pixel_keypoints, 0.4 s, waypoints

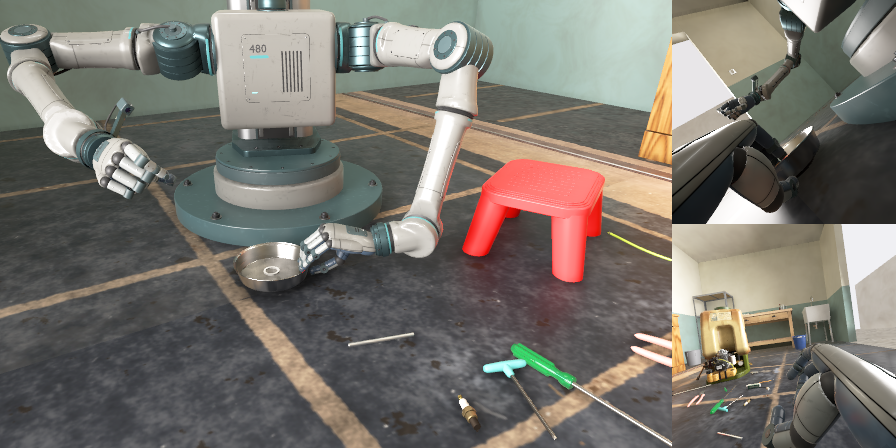R -246 -64 745, 86 50 13, 16 -1 -99, 20, tips 17 20 105, 17 75 105, 6 36 87, -8 31 78, -18 33 70. L -52 78 959, -68 68 27, 73 60 32, 14, tips 15 -32 122, 21 -63 123, 4 -60 123, -12 -61 120, -28 -68 108. Camera 505, 0 -91 -42

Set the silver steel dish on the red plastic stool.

R265374500340438503335434497t500500500i500500500m500500500r500500499l500500500 L514496500478565499468553502t500495500i500502500m500502500r500502499l500500500
